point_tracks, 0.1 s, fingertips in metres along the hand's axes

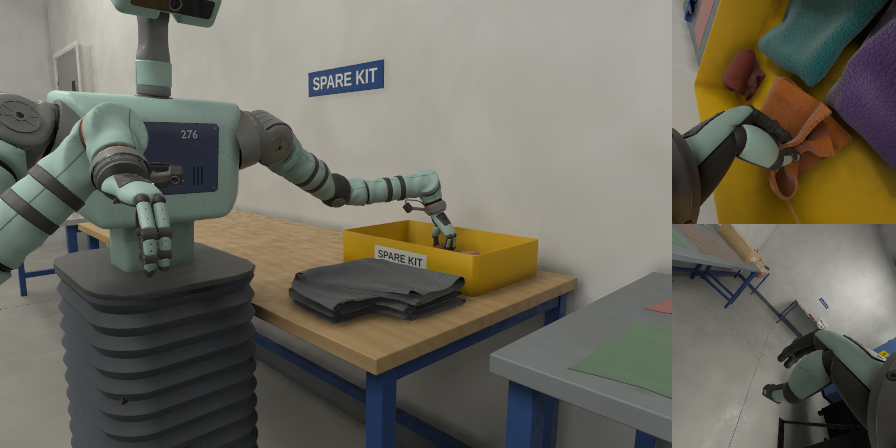R -198 44 533, 17 98 -10, 51 -18 -84, 37, tips 13 14 104, 17 64 105, 3 64 105. L 310 79 1445, -6 86 51, -68 -40 61, 4, tips 14 -28 105, 18 -45 105, 3 -44 104. Base. Camera 349, 0 -99 -16
0: (138.5, 156.9, 0.545)
1: (148.0, 266.0, 0.557)
2: (158.5, 260.3, 0.509)
3 thumb: (0.013, 0.014, 0.104)
4 index: (0.017, 0.064, 0.105)
5 middle: (0.003, 0.064, 0.105)
10: (446.9, 214.5, 1.385)
11: (436.7, 248.1, 1.453)
12: (443.3, 251.6, 1.438)
13 thumb: (0.014, -0.028, 0.105)
14 index: (0.018, -0.045, 0.105)
15 middle: (0.003, -0.044, 0.104)
base: (0.000, 0.000, 0.000)

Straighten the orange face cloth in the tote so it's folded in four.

0: (138.7, 157.0, 0.546)
1: (148.1, 266.1, 0.557)
2: (158.7, 260.3, 0.509)
3 thumb: (0.013, 0.015, 0.104)
10: (445.8, 214.4, 1.388)
11: (432.3, 246.1, 1.463)
12: (445.5, 253.2, 1.434)
13 thumb: (0.013, -0.015, 0.105)
14 index: (0.018, -0.064, 0.106)
15 middle: (0.003, -0.062, 0.105)
